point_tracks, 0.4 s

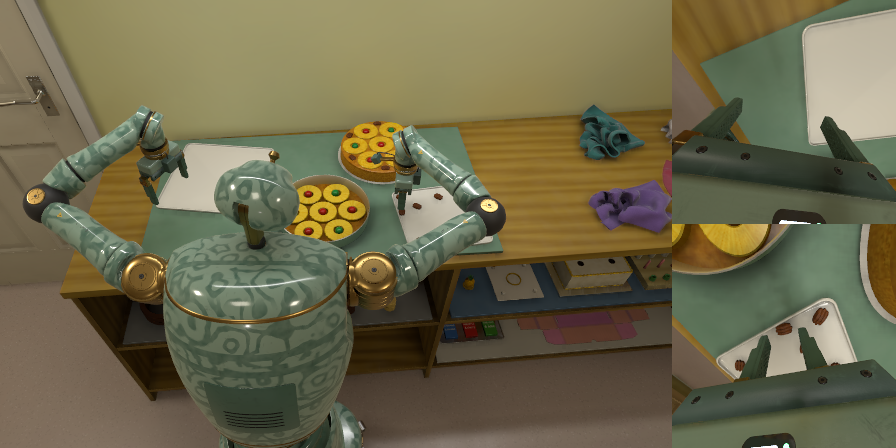R 194 -71 1412, 2 68 73, 15 -73 67, 40. L -460 -104 1324, 1 67 74, 48 -66 58, 110. Base. Camera 1078, -2 -67 -75
0: (404.3, 167.8, 1.324)
1: (400.3, 206.0, 1.392)
2: (401.5, 192.0, 1.432)
10: (156.1, 151.8, 1.235)
11: (184.3, 171.6, 1.362)
12: (152.2, 200.3, 1.287)
base: (0.000, 0.000, 0.000)

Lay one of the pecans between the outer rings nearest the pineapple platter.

0: (404.9, 171.0, 1.332)
1: (401.4, 209.0, 1.399)
2: (402.4, 194.9, 1.440)
10: (156.0, 151.8, 1.235)
11: (184.2, 171.6, 1.363)
12: (152.1, 200.3, 1.287)
